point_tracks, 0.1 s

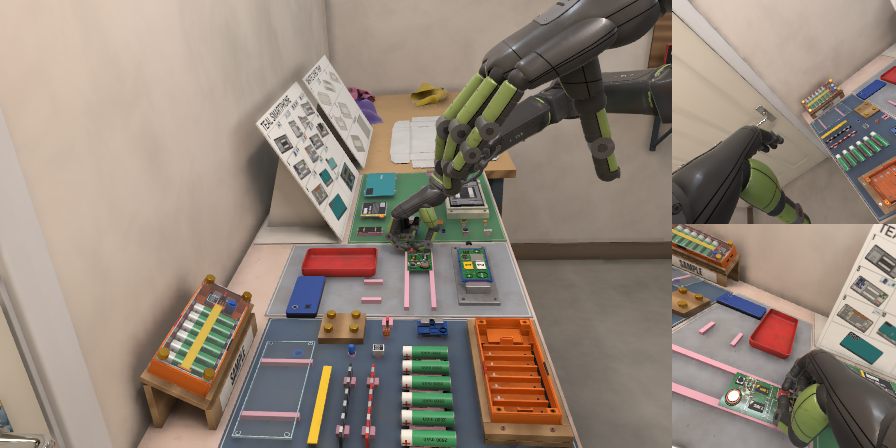R 148 57 1096, 1 99 15, -98 -2 22, 0, tips 17 35 106, 19 56 108, 6 44 71, -10 40 63, -21 39 57. L 150 -43 434, 8 90 42, 99 -2 -14, 96, tips 15 12 123, 21 -106 124, 4 -106 125, -13 -107 122, -28 -104 102. Base. Camera 1368, -7 -91 -42
0: (410.6, 191.2, 1.077)
1: (415.1, 251.9, 1.094)
2: (404.9, 251.6, 1.098)
3: (0.017, 0.035, 0.106)
4: (0.019, 0.056, 0.108)
5: (0.006, 0.044, 0.071)
6: (-0.010, 0.040, 0.063)
7: (-0.021, 0.039, 0.057)
10: (538.7, 3.4, 0.384)
11: (605.5, 165.2, 0.426)
12: (451.3, 170.0, 0.442)
13: (0.015, 0.012, 0.123)
14: (0.021, -0.106, 0.124)
15: (0.004, -0.106, 0.125)
16: (-0.013, -0.107, 0.122)
17: (-0.028, -0.104, 0.102)
base: (0.000, 0.000, 0.000)

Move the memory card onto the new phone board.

0: (410.6, 191.1, 1.077)
1: (415.1, 251.9, 1.094)
2: (404.9, 251.5, 1.098)
3: (0.017, 0.036, 0.106)
4: (0.018, 0.055, 0.108)
5: (0.006, 0.044, 0.070)
6: (-0.010, 0.041, 0.062)
10: (538.6, 3.4, 0.384)
11: (605.4, 165.1, 0.426)
12: (451.3, 170.0, 0.442)
